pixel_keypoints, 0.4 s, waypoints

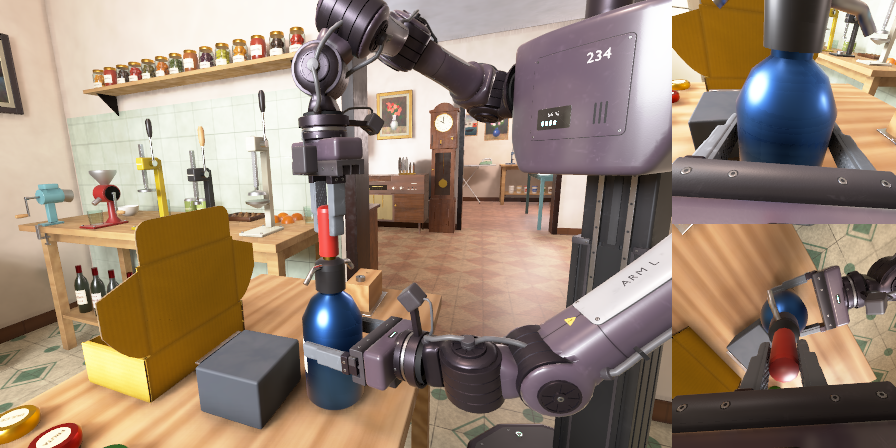R -11 2 490, 4 98 19, 61 13 -78, 28. L -4 173 522, -78 0 62, 61 -17 77, 90. Base. Camera 1126, -4 -98 -19

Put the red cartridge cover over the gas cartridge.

R488376499493499480491504518 L566692500514646493475686508 B500500500
